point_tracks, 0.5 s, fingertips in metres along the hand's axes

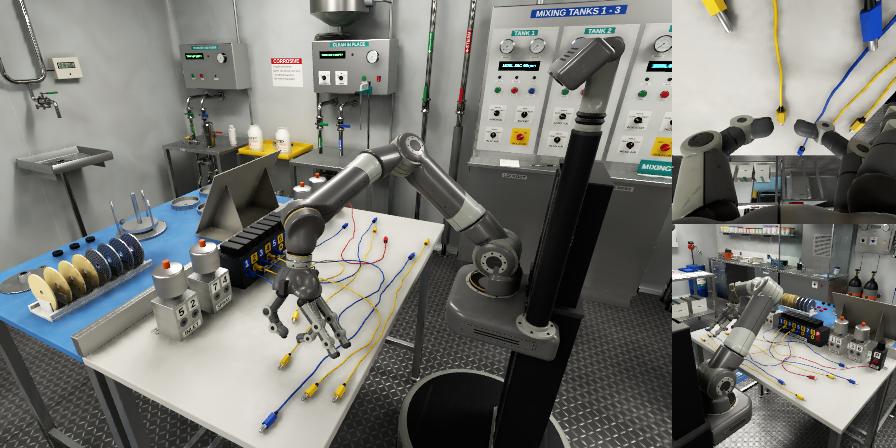R -104 269 885, -10 99 11, 90 14 -42, 25, tips 0 -25 158, 30 124 157, 0 23 160, -30 125 157. Base. Camera 668, -2 -91 -42
0: (295.5, 287.8, 0.871)
1: (283.1, 334.7, 0.894)
2: (299.0, 339.7, 0.875)
3 thumb: (0.000, -0.025, 0.158)
4 index: (0.030, 0.124, 0.157)
5 middle: (0.000, 0.023, 0.160)
6 ring: (-0.030, 0.125, 0.157)
base: (0.000, 0.000, 0.000)

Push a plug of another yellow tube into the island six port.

0: (295.1, 291.9, 0.874)
1: (283.5, 338.9, 0.895)
2: (297.7, 343.4, 0.879)
3 thumb: (0.000, -0.021, 0.158)
5 middle: (0.000, 0.019, 0.160)
